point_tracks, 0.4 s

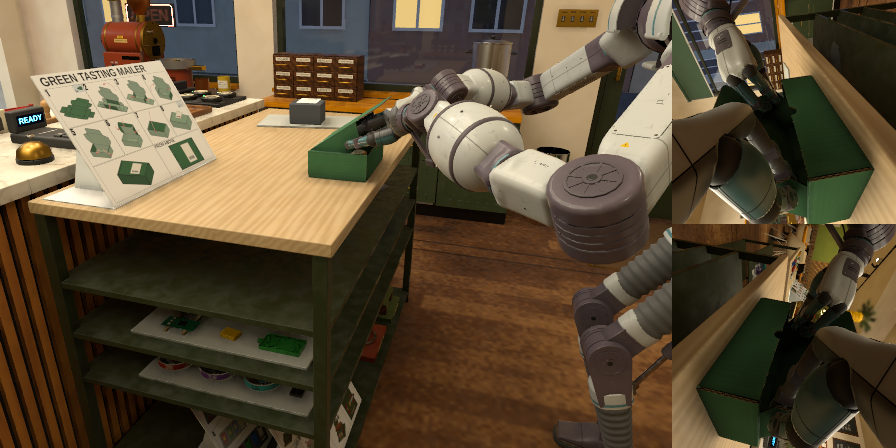R 96 -275 1383, -89 26 37, -30 29 -91, 1, tips 22 34 153, 29 53 151, 7 57 153. L 46 -207 1223, -87 26 41, -24 49 -84, 0, tips 21 -37 153, 28 -54 152, 6 -56 152. Base. Camera 1240, 1 -92 -39
0: (409.9, 110.4, 1.338)
1: (370.2, 124.7, 1.392)
2: (368.5, 125.5, 1.373)
3: (0.022, 0.034, 0.153)
4: (0.029, 0.053, 0.151)
5: (0.007, 0.057, 0.153)
10: (398.3, 122.7, 1.174)
11: (352.6, 141.0, 1.214)
12: (354.3, 138.1, 1.231)
13: (0.021, -0.037, 0.153)
14: (0.028, -0.054, 0.152)
15: (0.006, -0.056, 0.152)
base: (0.000, 0.000, 0.000)

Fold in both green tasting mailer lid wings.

0: (411.2, 108.7, 1.346)
1: (371.7, 122.9, 1.401)
2: (369.9, 124.3, 1.378)
3: (0.022, 0.031, 0.152)
4: (0.030, 0.062, 0.153)
5: (0.007, 0.063, 0.152)
10: (398.3, 122.9, 1.174)
11: (352.7, 141.1, 1.215)
12: (354.4, 138.3, 1.232)
13: (0.025, -0.064, 0.144)
14: (0.029, -0.043, 0.146)
15: (0.006, -0.053, 0.150)
